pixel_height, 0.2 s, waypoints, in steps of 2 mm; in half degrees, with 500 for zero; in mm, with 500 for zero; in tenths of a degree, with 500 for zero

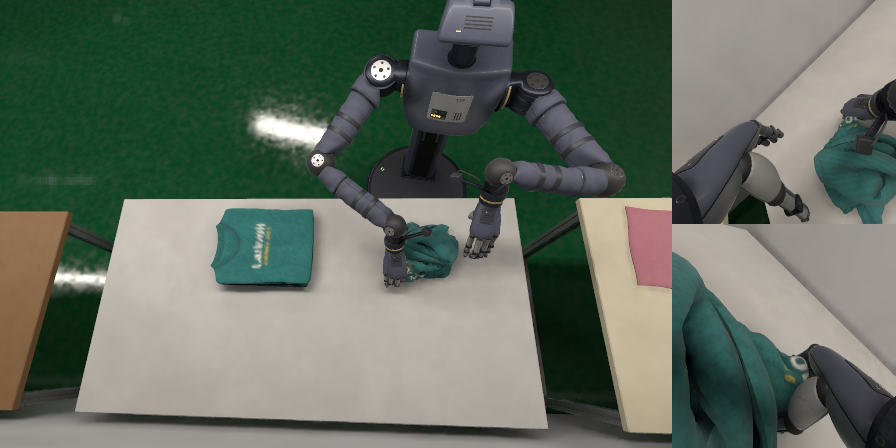R 135 1292 283, 0 100 0, 7 0 -100, 45, tips 15 5 124, 21 64 126, 4 67 125, -12 65 122, -28 90 109. L 323 1056 339, 0 100 0, 19 0 98, 96, tips 15 12 123, 21 -106 124, 4 -106 125, -13 -107 122, -28 -104 102. Base. Camera 2107, -6 94 34, 100 6 0

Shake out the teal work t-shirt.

R397272407500500500495t500500500i500494500m500495500r500495500l500500500 L469234526
